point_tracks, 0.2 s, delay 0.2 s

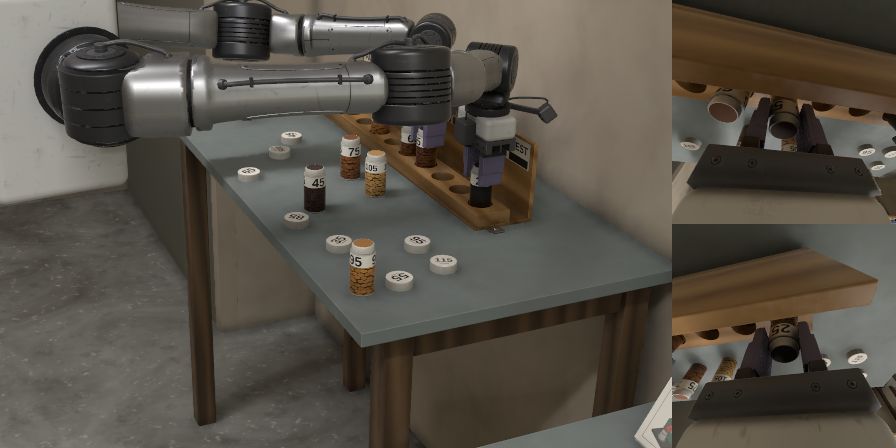R 233 -81 1701, -1 91 41, 39 38 -83, 34. L 159 -153 1860, -2 91 41, 39 38 -84, 34. Base. Camera 1518, 1 -91 -41
0: (487.0, 99.6, 1.651)
1: (473.1, 166.2, 1.723)
2: (490.4, 177.8, 1.678)
10: (430.1, 67.8, 1.811)
11: (433.9, 139.8, 1.837)
12: (419.4, 130.2, 1.882)
base: (0.000, 0.000, 0.000)

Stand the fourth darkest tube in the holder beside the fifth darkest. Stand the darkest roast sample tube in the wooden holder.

0: (486.4, 107.6, 1.658)
1: (470.0, 172.1, 1.736)
2: (492.6, 187.4, 1.677)
10: (429.9, 75.7, 1.815)
11: (436.0, 148.9, 1.835)
12: (417.1, 135.7, 1.895)
